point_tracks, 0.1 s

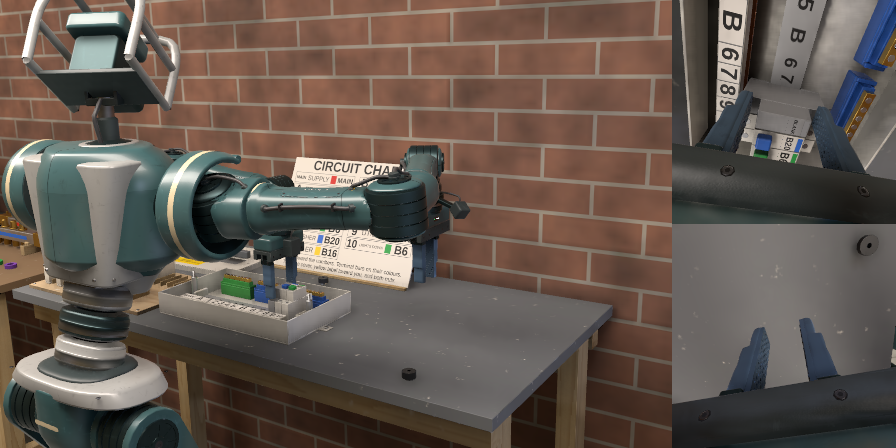R 166 92 1451, 3 97 23, -58 20 -79, 30. L -116 136 1642, 3 97 22, 58 -20 79, 58. Base. Camera 569, -3 -97 -23
0: (423.7, 209.3, 1.424)
1: (430.6, 268.9, 1.471)
2: (417.6, 275.7, 1.431)
10: (277.5, 232.1, 1.615)
11: (291.7, 282.7, 1.672)
12: (268.1, 292.4, 1.611)
base: (0.000, 0.000, 0.000)

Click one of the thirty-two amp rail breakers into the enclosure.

0: (423.7, 209.4, 1.424)
1: (430.7, 269.0, 1.471)
2: (417.6, 275.8, 1.431)
10: (277.1, 229.9, 1.614)
11: (291.3, 280.7, 1.672)
12: (267.7, 290.2, 1.610)
